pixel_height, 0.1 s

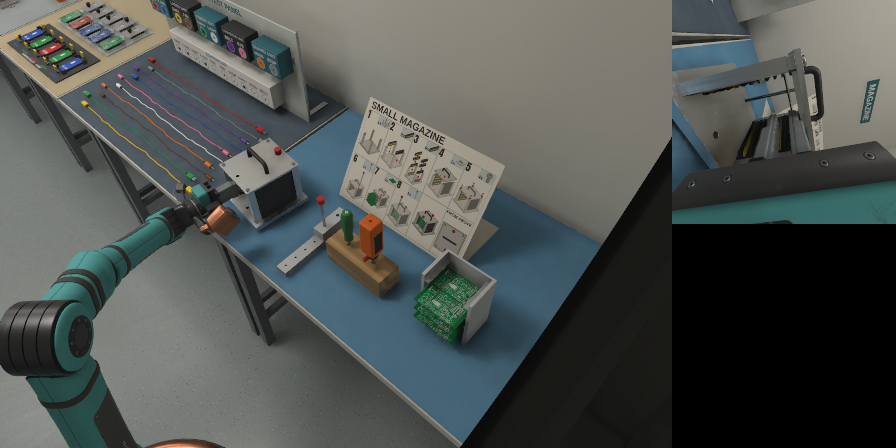R -357 1025 1035, 80 0 61, 0 -100 0, 14. Base. Camera 1142, -6 76 65, 100 8 0

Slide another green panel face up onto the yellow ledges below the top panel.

R236185117 B500500500
